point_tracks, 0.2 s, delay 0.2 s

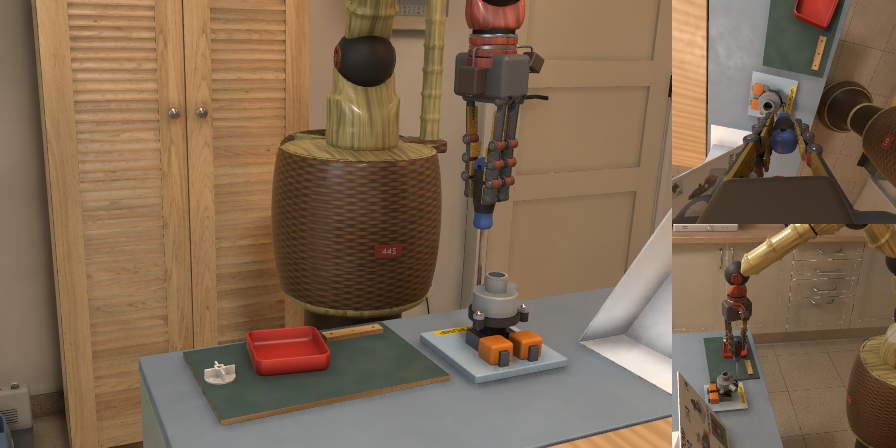R 206 -54 1023, -1 96 27, -61 -22 76, 30. Base. Camera 445, 2 -97 -26
0: (488.5, 97.3, 0.991)
1: (497.0, 187.5, 1.004)
2: (469.3, 181.0, 1.043)
base: (0.000, 0.000, 0.000)

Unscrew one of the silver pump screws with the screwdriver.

0: (491.5, 100.1, 0.991)
1: (499.4, 187.1, 1.024)
2: (470.2, 186.7, 1.023)
